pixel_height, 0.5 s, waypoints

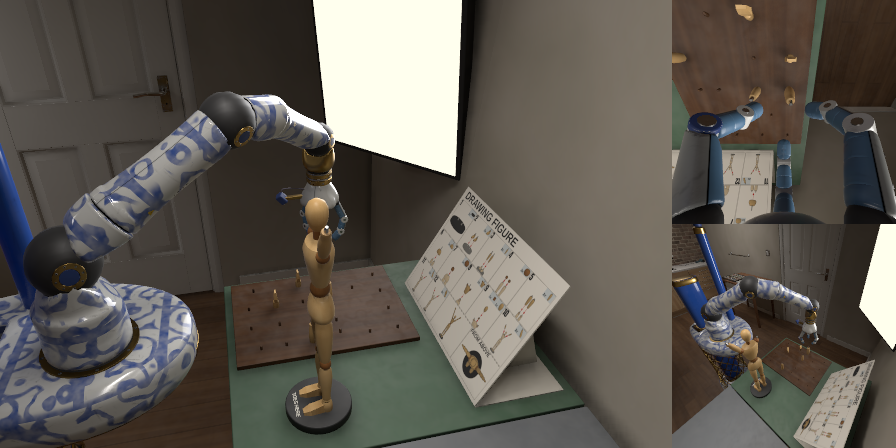R -50 669 1130, -1 100 0, 30 0 96, 55, tips 0 -36 146, 31 18 147, -31 18 147. Base. Camera 828, -1 49 87, 100 2 0

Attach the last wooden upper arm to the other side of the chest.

R321248115500500499501t500500500i500500500m500500500 B500500500
